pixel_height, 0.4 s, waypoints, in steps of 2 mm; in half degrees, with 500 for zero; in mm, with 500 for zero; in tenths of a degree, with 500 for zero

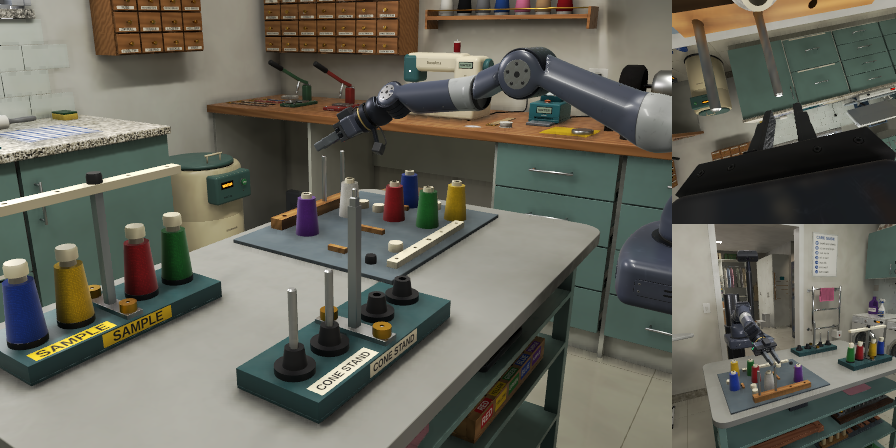R -36 292 1568, -78 53 33, -40 -1 -92, 28. Base. Camera 1274, 0 31 95, 100 1 0

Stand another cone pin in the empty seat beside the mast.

R322163466500500500500 B500500500
